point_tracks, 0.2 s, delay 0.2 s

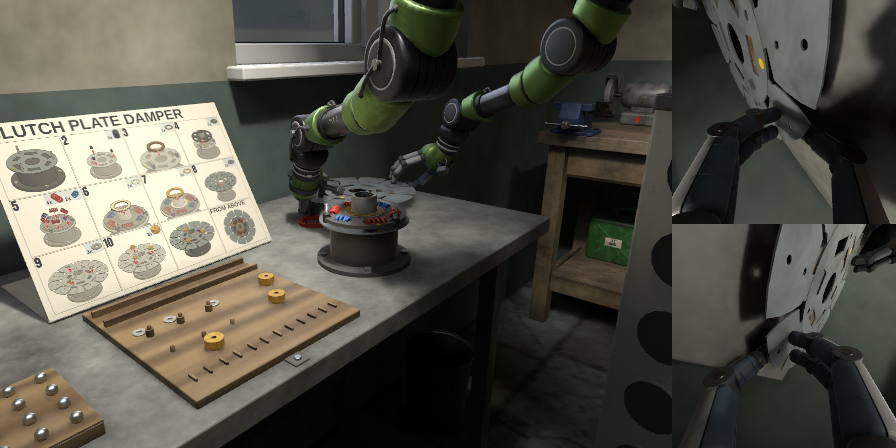R 164 -114 1361, -84 50 21, -52 -63 -57, 11, tips 0 -15 146, 12 13 146, -12 13 146. L -52 -66 1227, 10 24 97, -40 90 -18, 12, tips 0 17 145, 12 -12 146, -12 -13 146. Base. Camera 347, -1 -95 -32
0: (436.3, 156.2, 1.336)
1: (399.3, 184.1, 1.370)
2: (394.0, 176.2, 1.352)
3: (0.000, -0.015, 0.146)
4: (0.012, 0.013, 0.146)
5: (-0.012, 0.013, 0.146)
10: (305.6, 179.4, 1.111)
11: (310.6, 201.3, 1.224)
12: (316.0, 189.5, 1.229)
13: (0.000, 0.017, 0.145)
14: (0.012, -0.012, 0.146)
15: (-0.012, -0.013, 0.146)
base: (0.000, 0.000, 0.000)

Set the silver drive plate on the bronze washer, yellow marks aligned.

0: (436.3, 155.8, 1.336)
1: (398.8, 183.1, 1.369)
2: (394.2, 176.3, 1.354)
3: (0.000, -0.016, 0.146)
4: (0.012, 0.007, 0.146)
5: (-0.012, 0.007, 0.146)
10: (305.6, 179.1, 1.111)
11: (310.9, 200.3, 1.224)
12: (315.7, 189.9, 1.229)
13: (0.000, 0.018, 0.145)
14: (0.012, -0.010, 0.146)
15: (-0.012, -0.005, 0.147)
